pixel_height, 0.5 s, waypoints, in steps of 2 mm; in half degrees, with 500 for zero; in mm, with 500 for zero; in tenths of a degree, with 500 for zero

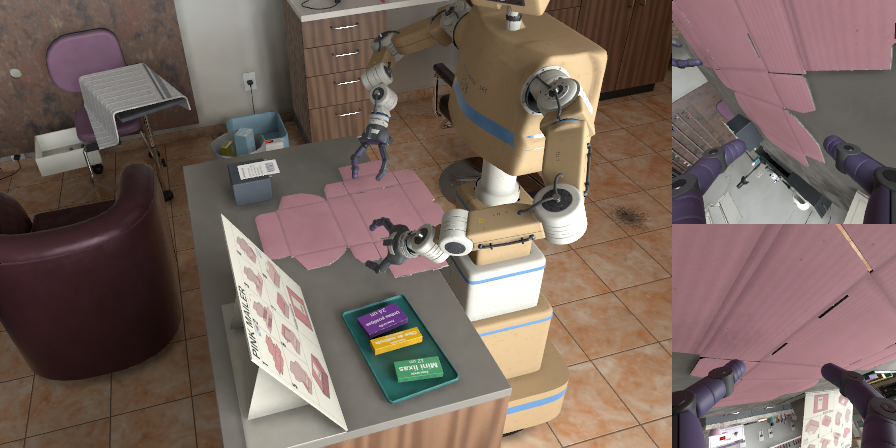R 38 999 1539, -25 72 -65, 78 -25 -58, 70, tips 0 -44 146, 0 42 147. L 36 970 1178, -52 54 66, -15 71 -69, 71, tips 0 45 146, 0 -43 146. Base. Camera 1924, -3 61 79, 100 5 0

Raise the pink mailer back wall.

R394183466501448520501t500500500i500501500 L358241480530513518499t500500500i500500500 B500500500
